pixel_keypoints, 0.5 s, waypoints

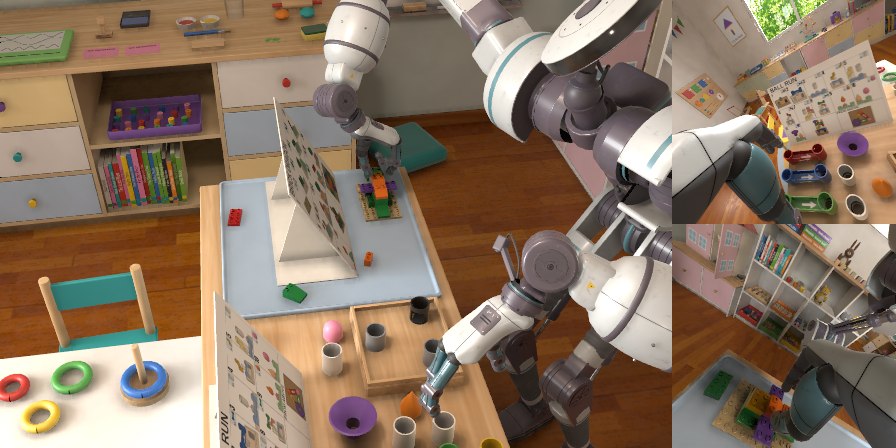R 112 -140 1991, 1 79 61, 99 -8 9, 19, tips 21 31 153, 23 86 155, 9 54 93. L 207 254 1243, 1 78 63, 86 -33 40, 119, tips 22 14 152, 30 -130 154, 6 -130 154. Camera 1255, -2 -78 -63

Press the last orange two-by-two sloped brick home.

R543359499536419500547418500t500507500i501492500m500500500 L634656500
